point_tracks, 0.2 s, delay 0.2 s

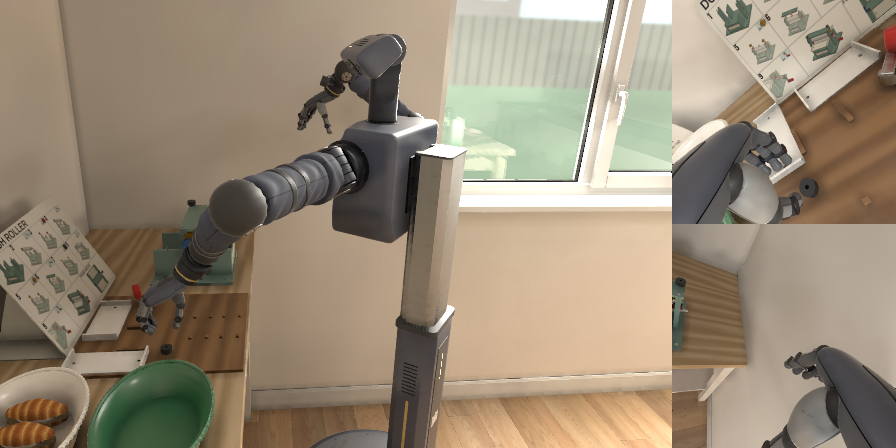R -73 -325 1795, -4 94 34, -86 -20 46, 96, tips 15 -12 123, 21 106 124, 4 106 125, -13 107 122, -28 104 102. L -394 230 1207, -4 94 34, 99 -1 13, 33, tips 15 -23 124, 21 -71 125, 4 -71 125, -12 -72 122, -28 -74 110. Base. Camera 731, 4 -94 -34
0: (314.4, 91.9, 1.754)
1: (328.1, 129.9, 1.768)
2: (299.4, 125.8, 1.822)
3: (0.015, -0.012, 0.123)
4: (0.021, 0.106, 0.124)
5: (0.004, 0.106, 0.125)
6: (-0.013, 0.107, 0.122)
7: (-0.028, 0.104, 0.102)
10: (159.6, 275.8, 1.166)
11: (175.6, 322.7, 1.210)
12: (151.6, 323.5, 1.203)
13: (0.015, -0.023, 0.124)
14: (0.021, -0.071, 0.125)
15: (0.004, -0.071, 0.125)
16: (-0.012, -0.072, 0.122)
17: (-0.028, -0.074, 0.110)
base: (0.000, 0.000, 0.000)

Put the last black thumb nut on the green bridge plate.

10: (160.8, 288.6, 1.178)
11: (177.4, 334.6, 1.222)
12: (151.9, 335.4, 1.215)
13: (0.015, -0.021, 0.124)
14: (0.021, -0.073, 0.125)
15: (0.004, -0.073, 0.125)
16: (-0.012, -0.074, 0.122)
17: (-0.028, -0.076, 0.110)
